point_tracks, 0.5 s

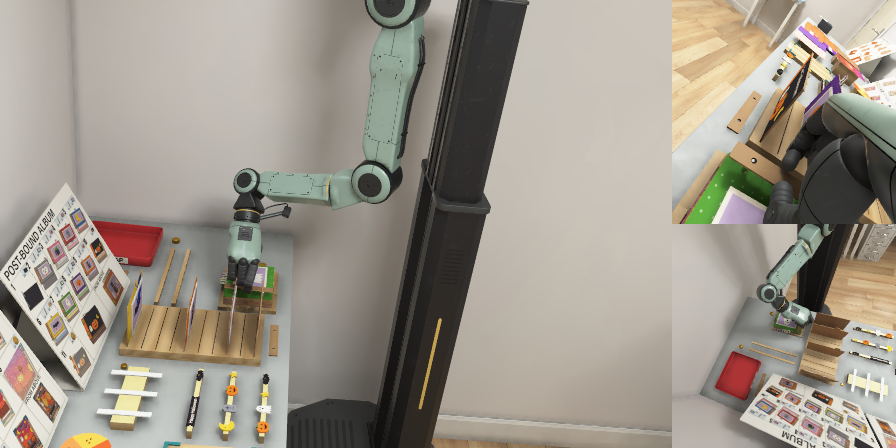R -219 161 1859, -12 93 35, 2 35 -94, 6, tips 23 38 128, 24 71 131, 8 54 76, -13 51 67. Base. Camera 1071, 12 -88 -46
0: (250.1, 243.7, 1.817)
1: (246.9, 286.2, 1.871)
2: (245.9, 290.7, 1.847)
3: (0.023, 0.038, 0.128)
4: (0.024, 0.071, 0.131)
5: (0.008, 0.054, 0.076)
6: (-0.013, 0.051, 0.067)
base: (0.000, 0.000, 0.000)

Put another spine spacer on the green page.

0: (250.0, 245.4, 1.817)
1: (246.6, 288.4, 1.868)
2: (246.0, 291.9, 1.849)
3: (0.023, 0.044, 0.126)
4: (0.025, 0.066, 0.128)
5: (0.008, 0.053, 0.076)
